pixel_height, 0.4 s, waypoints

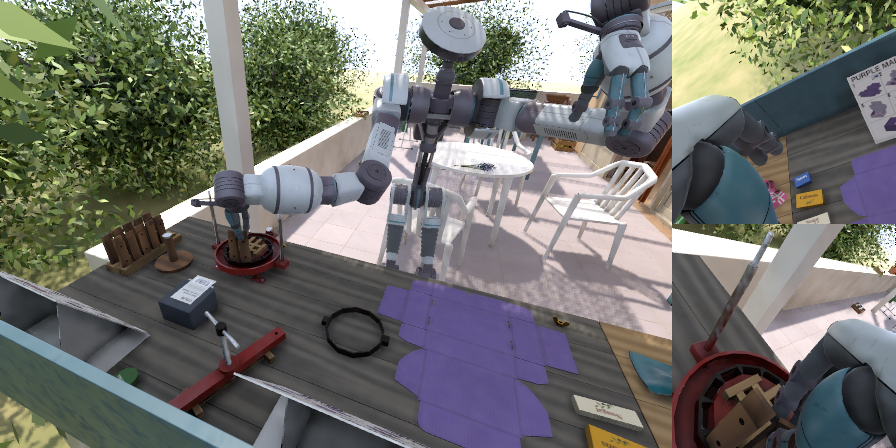R -306 555 899, 3 100 7, -12 -6 99, 6, tips 21 44 153, 30 69 154, 6 70 154. L 548 109 668, 0 100 0, 13 0 99, 119, tips 21 14 152, 30 -130 154, 6 -130 154. Base. Camera 743, 2 49 87, 100 -4 0

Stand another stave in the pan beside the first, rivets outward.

R239228203500500500508t500494500i500507500m500506500 L593120634 B500500500
